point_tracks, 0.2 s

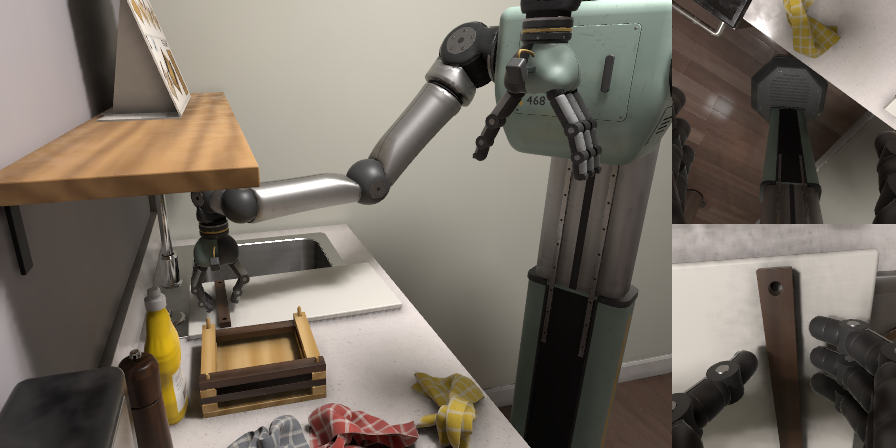R -249 161 1051, 2 95 32, -96 10 -25, 37, tips 0 -28 145, 23 26 147, 0 26 147, -23 26 147. L 267 -92 664, 1 94 33, -70 -23 67, 126, tips 0 76 145, 23 -74 147, 0 -74 147, -23 -74 147. Base. Camera 1465, -1 -94 -33
0: (214.9, 245.6, 1.012)
1: (233.4, 295.3, 1.058)
2: (206.7, 299.0, 1.044)
3: (0.000, -0.028, 0.145)
4: (0.023, 0.026, 0.147)
5: (0.000, 0.026, 0.147)
6: (-0.023, 0.026, 0.147)
10: (541.3, 63.7, 0.624)
11: (481.7, 149.2, 0.713)
12: (586.2, 163.6, 0.615)
13: (0.000, 0.076, 0.145)
14: (0.023, -0.074, 0.147)
15: (0.000, -0.074, 0.147)
16: (-0.023, -0.074, 0.147)
base: (0.000, 0.000, 0.000)

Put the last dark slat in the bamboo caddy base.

0: (214.5, 245.6, 1.012)
1: (233.1, 295.4, 1.058)
2: (206.5, 299.0, 1.044)
6: (-0.023, 0.027, 0.147)
10: (541.5, 63.7, 0.624)
11: (481.8, 149.2, 0.713)
12: (586.3, 163.7, 0.615)
